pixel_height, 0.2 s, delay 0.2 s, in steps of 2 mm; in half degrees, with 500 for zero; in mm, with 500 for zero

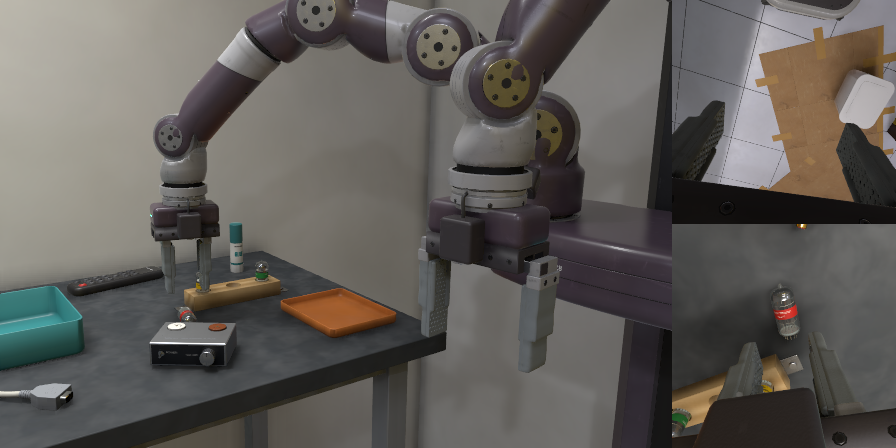R -226 298 950, 0 100 0, -92 0 -39, 41. L 132 221 547, 0 100 0, 68 0 -74, 94. Camera 1160, 0 21 98, 100 -1 0

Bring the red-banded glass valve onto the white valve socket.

R184281431500498500500 L480336470
